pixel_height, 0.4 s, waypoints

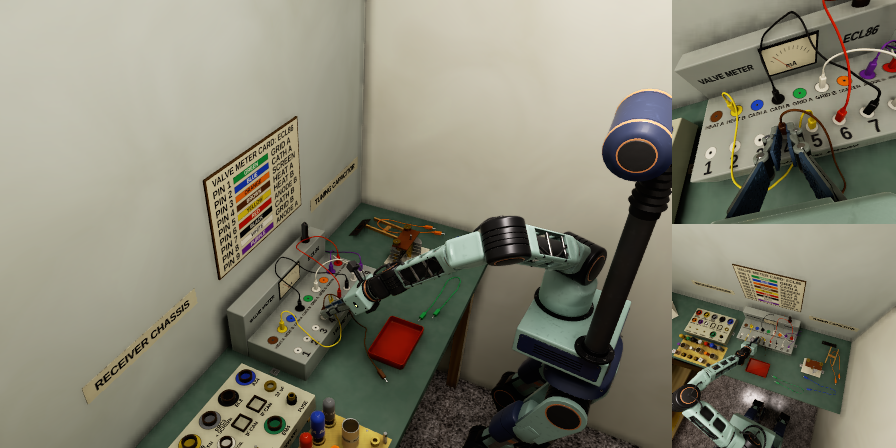R -25 1123 1202, -63 70 34, 47 0 88, 11. Base. Camera 1226, 0 56 83, 100 0 0

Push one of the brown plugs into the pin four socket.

R328315084501500501489 B500500500
